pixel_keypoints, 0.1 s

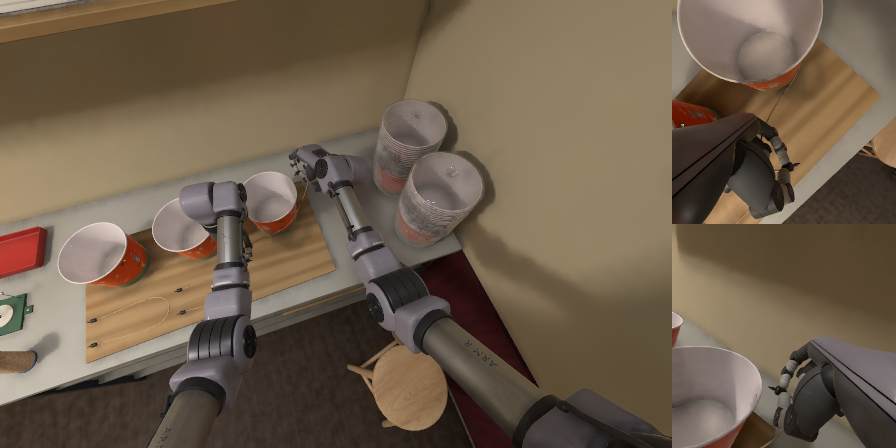R -112 -156 825, -43 28 86, -52 -86 2, 0, tips 15 36 109, 22 55 110, 5 45 62, -12 43 56, -28 40 51. L -251 106 760, 22 95 22, 7 22 -97, 0, tips 15 -36 109, 22 -55 110, 5 -44 63, -12 -43 56, -28 -40 51. Base. Camera 859, 0 -42 -91

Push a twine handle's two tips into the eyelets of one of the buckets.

R476391500464428500459416500t504523486i499477477m500500500r500500500l500500500 L396494501408558500410554500t505476484i498523481m500500500r500500500l500500500 B513481516
